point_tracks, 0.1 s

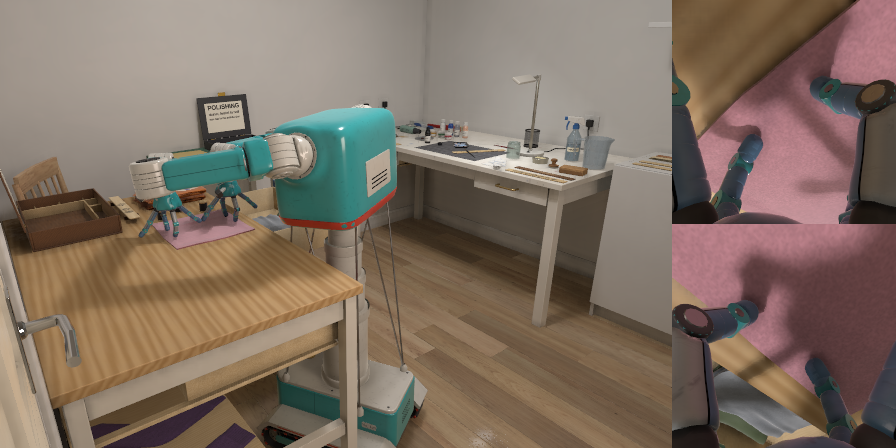R -357 -28 1697, 2 93 36, -62 -27 73, 52, tips 0 -32 123, 96 0 108, 0 33 123, -96 0 108. L -520 20 1581, 2 94 35, -61 -27 74, 52, tips 0 33 123, 92 0 112, 0 -33 123, -95 0 110. Base. Camera 1383, -2 -94 -35
0: (226.2, 180.6, 1.654)
1: (234.6, 217.5, 1.671)
2: (224.7, 212.1, 1.723)
3: (0.000, -0.032, 0.123)
4: (0.096, 0.000, 0.108)
5: (0.000, 0.033, 0.123)
6: (-0.096, 0.000, 0.108)
10: (164.9, 193.0, 1.538)
11: (166.0, 226.2, 1.608)
12: (174.3, 232.6, 1.554)
13: (0.000, 0.033, 0.123)
14: (0.092, 0.000, 0.112)
15: (0.000, -0.033, 0.123)
16: (-0.095, 0.000, 0.110)
base: (0.000, 0.000, 0.000)

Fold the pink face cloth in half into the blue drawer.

0: (226.4, 182.6, 1.656)
1: (234.8, 219.4, 1.673)
2: (225.0, 214.0, 1.726)
10: (165.1, 195.5, 1.540)
11: (166.2, 228.6, 1.609)
12: (174.5, 235.1, 1.556)
14: (0.096, 0.000, 0.109)
16: (-0.097, 0.000, 0.108)
base: (0.000, 0.000, -0.001)
